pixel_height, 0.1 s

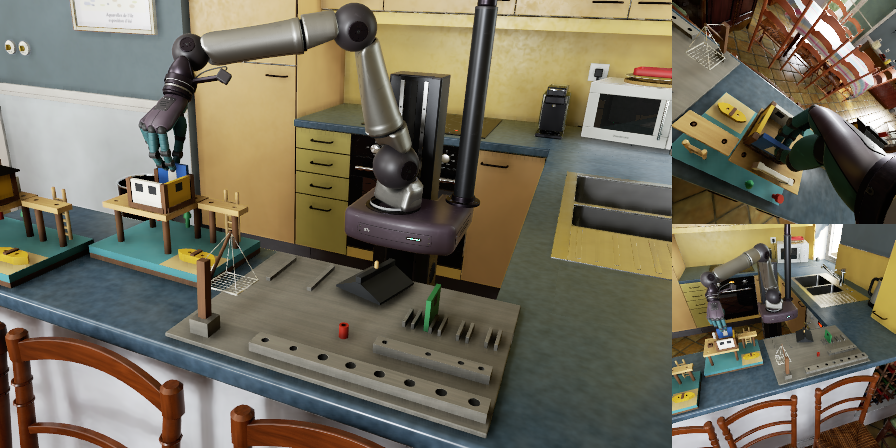R -329 300 1088, 3 100 5, -42 6 -91, 4, tips 15 38 124, 24 57 125, 6 57 125, -10 43 56, -22 42 51. Base. Camera 496, 1 36 93, 100 -3 0

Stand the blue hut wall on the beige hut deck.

R172164192500500500496t501513496i499494498m499495498r500500500l501499501 B500500500
